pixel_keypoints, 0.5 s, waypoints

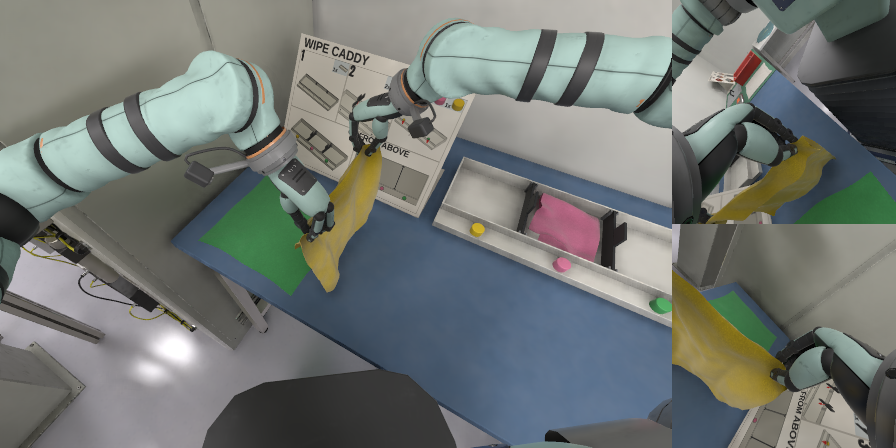R 53 -133 526, -1 57 82, -87 -42 28, 0, tips 14 33 103, 20 45 105, 5 44 105. L -38 10 432, -1 56 83, -87 -41 27, 0, tips 14 -34 103, 20 -44 106, 4 -40 104. Base. Camera 578, 1 -57 -82

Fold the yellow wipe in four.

R537249416534362432523357433t500512495i497491496m500494496 L455375384459477412471486410t500488495i497507496m500505497
